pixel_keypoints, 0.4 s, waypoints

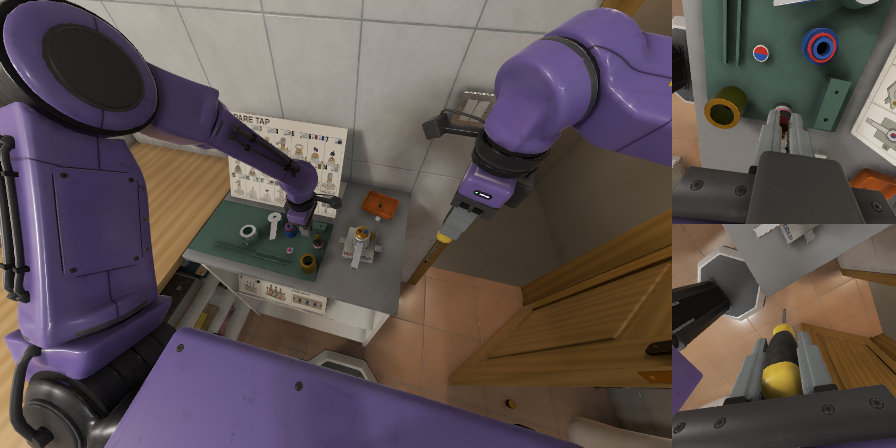R 194 -3 366, 0 58 81, 55 -68 49, 30. L -87 17 670, 0 58 82, 26 -79 56, 11. Base. Head 14 54. Camera 654, 0 -58 -81

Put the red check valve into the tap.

R660408499614508506621484493 L508450449508489453507498460 B500500500 E499500
